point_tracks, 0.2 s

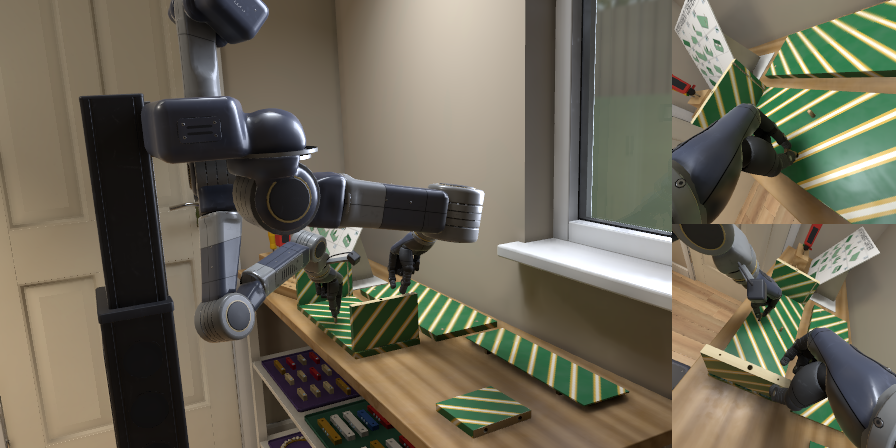R 145 143 1380, -14 99 9, -35 -13 93, 19, tips 15 23 124, 16 70 125, 6 43 74, -10 40 66, -22 39 60. L -1 224 1537, 9 97 23, -28 24 -93, 0, tips 16 -37 125, 16 -55 126, 6 -44 67, -10 -42 59, -22 -40 54. Base. Camera 1330, -6 -98 -20
0: (404.9, 233.7, 1.369)
1: (401.0, 286.4, 1.362)
2: (393.5, 282.6, 1.398)
3: (0.015, 0.023, 0.124)
4: (0.016, 0.070, 0.125)
5: (0.006, 0.043, 0.074)
6: (-0.010, 0.040, 0.066)
7: (-0.022, 0.039, 0.060)
10: (330.4, 265.2, 1.509)
11: (333.4, 310.9, 1.528)
12: (335.6, 308.0, 1.546)
13: (0.016, -0.037, 0.125)
14: (0.016, -0.055, 0.126)
15: (0.006, -0.044, 0.067)
16: (-0.010, -0.042, 0.059)
17: (-0.022, -0.040, 0.054)
base: (0.000, 0.000, 0.000)

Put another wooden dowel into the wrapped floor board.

0: (404.9, 233.7, 1.370)
1: (400.9, 286.4, 1.363)
2: (393.5, 282.6, 1.399)
4: (0.015, 0.070, 0.125)
7: (-0.021, 0.039, 0.060)
10: (330.4, 266.0, 1.511)
11: (333.4, 311.6, 1.528)
12: (335.6, 308.7, 1.547)
13: (0.017, -0.043, 0.123)
14: (0.017, -0.049, 0.124)
17: (-0.021, -0.040, 0.054)
